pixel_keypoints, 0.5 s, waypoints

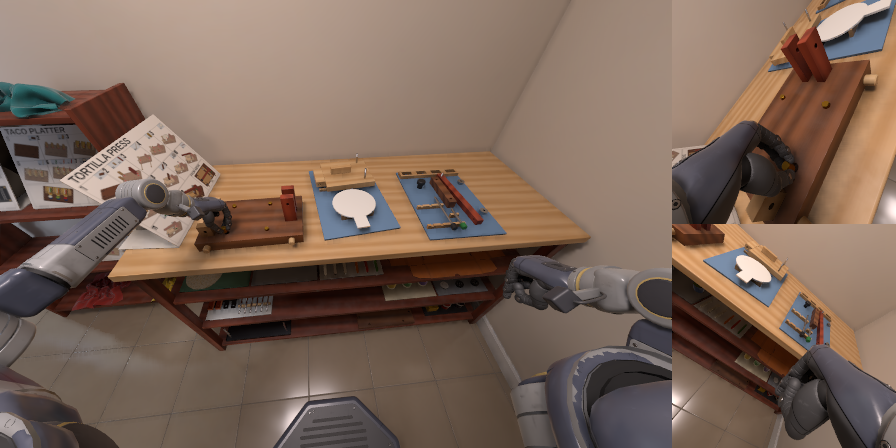R 365 148 471, 0 70 71, -9 -71 70, 0, tips 21 44 80, 17 48 124, 6 44 75, -10 40 66, -22 38 59. L -351 12 696, 0 70 72, -42 65 -63, 5, tips 15 -37 125, 24 -57 126, 6 -58 125, -10 -43 56, -22 -42 51. Base. Camera 573, 0 -70 -72

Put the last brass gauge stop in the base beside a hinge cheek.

R709554500t500499500i500500500m500500499r500499501l500500500 L373460507387507509390502501t501489497i498507498m500505498r500500500l501501500 B500500500
